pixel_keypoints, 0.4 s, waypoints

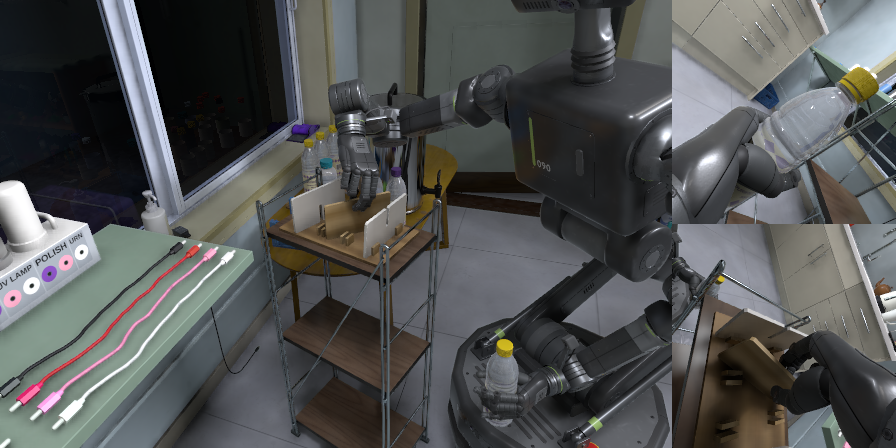R 44 -46 1010, -18 89 41, 38 45 -81, 16, tips 15 32 124, 22 63 125, 5 63 125, -10 41 66, -22 39 59. L 317 349 1038, -94 -10 31, 32 -47 82, 27, tips 16 -21 124, 24 -75 128, 4 -51 115, -12 -51 117, -28 -91 108. Base. Camera 1278, -6 -86 -51

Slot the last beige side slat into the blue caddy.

R531385500518463494521469507t503525491i498488496m499488494r500500500l500500500 L703754499644728494643745506t501491499i500502500m500503498r500503499l500499500 B500500500
